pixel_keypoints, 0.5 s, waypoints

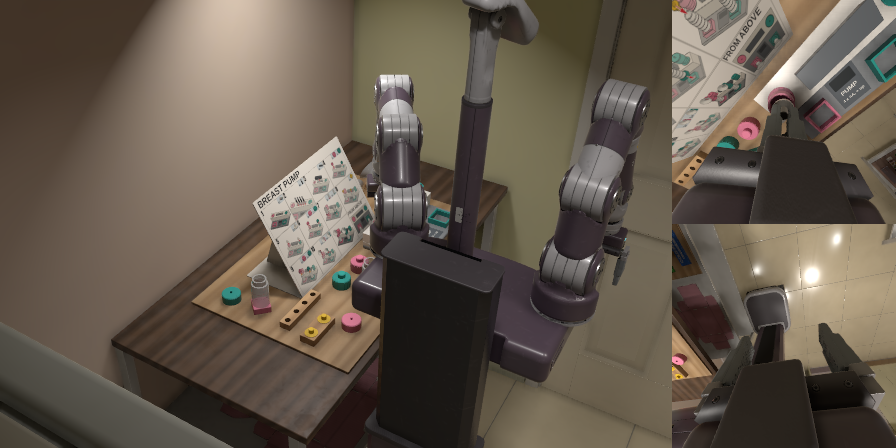R 590 106 1757, 0 81 58, 85 30 -42, 94. L 134 -38 2214, 0 72 70, 100 -2 2, 12. Base. Camera 2250, 0 -81 -58

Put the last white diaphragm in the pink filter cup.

R765504500730556500779580500 L545437504548483504540483504 B500500500
